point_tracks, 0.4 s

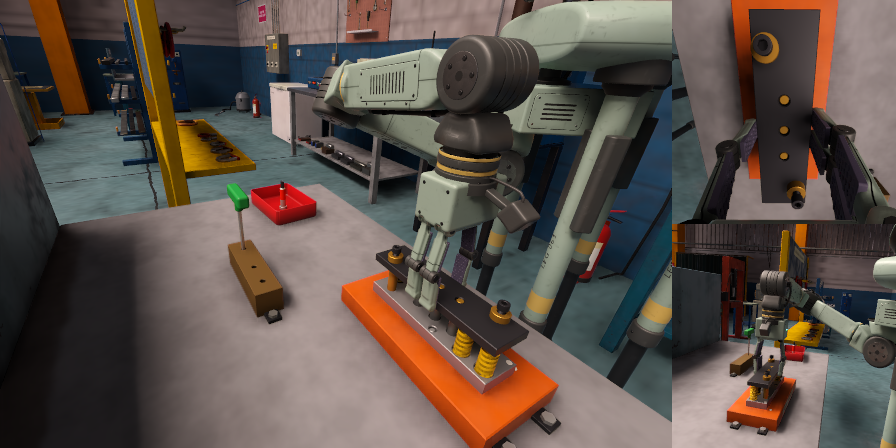R 138 76 427, -3 89 45, -87 20 -46, 56. Base. Camera 364, 3 -89 -45
0: (458.7, 195.8, 0.374)
1: (460.5, 273.6, 0.444)
2: (418.7, 289.9, 0.410)
base: (0.000, 0.000, 0.000)

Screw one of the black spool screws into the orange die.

0: (458.6, 196.0, 0.376)
1: (463.4, 272.8, 0.449)
2: (415.1, 291.3, 0.408)
